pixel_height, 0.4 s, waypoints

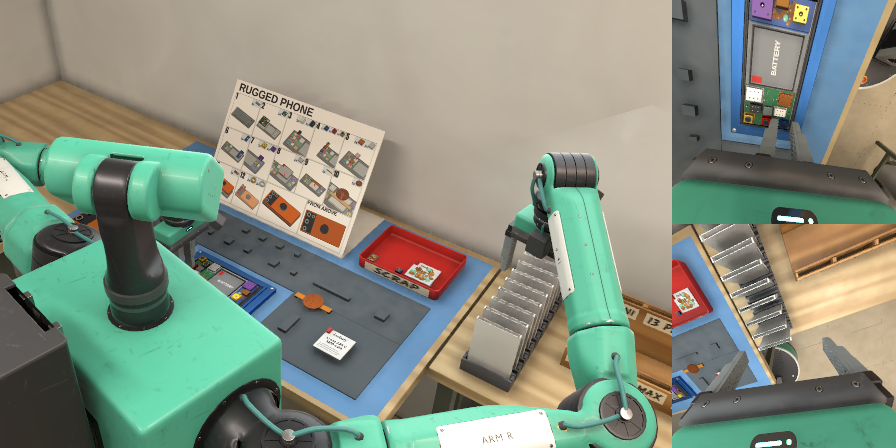R 375 759 882, 0 100 0, 72 0 -70, 110. L -275 955 1119, 0 100 0, -56 0 -83, 18. Base. Camera 996, 3 60 80, 100 -5 0

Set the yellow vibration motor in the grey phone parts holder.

R536279237 L190260061500474500504 B500500500
